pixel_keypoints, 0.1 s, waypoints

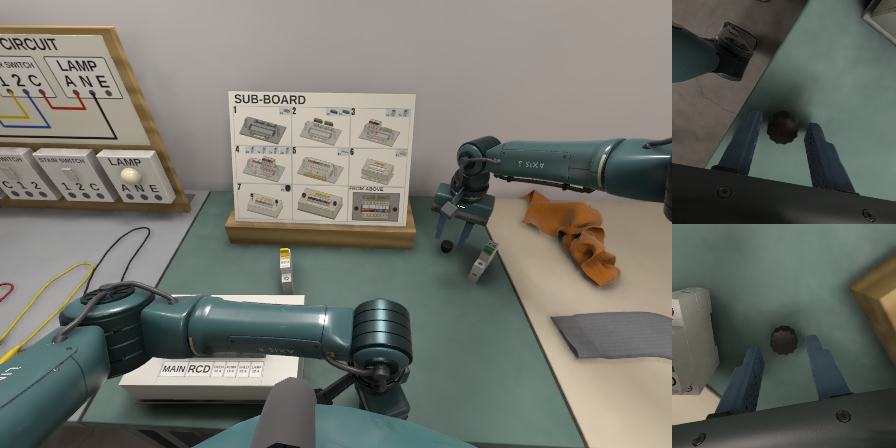R 262 28 694, 0 73 68, -89 -31 33, 40. L 49 271 465, 0 73 68, -32 -64 70, 41. Base. Head -7 43. Camera 540, 0 -73 -68

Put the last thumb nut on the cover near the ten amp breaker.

R628455497626523498600511498 L536718507528753477534775537 B500500500 E500500
